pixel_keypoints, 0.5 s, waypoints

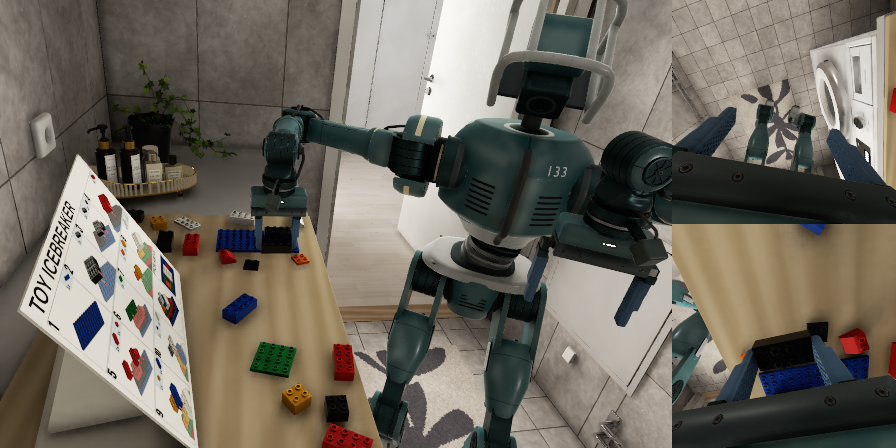R -128 39 952, -11 88 46, -97 -1 -22, 62. L 333 110 620, -12 88 45, -94 -24 23, 110. Base. Camera 562, 12 -88 -45

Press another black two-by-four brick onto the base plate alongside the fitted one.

R446438596459509589427508594 L770504500688597500787636500 B500500500
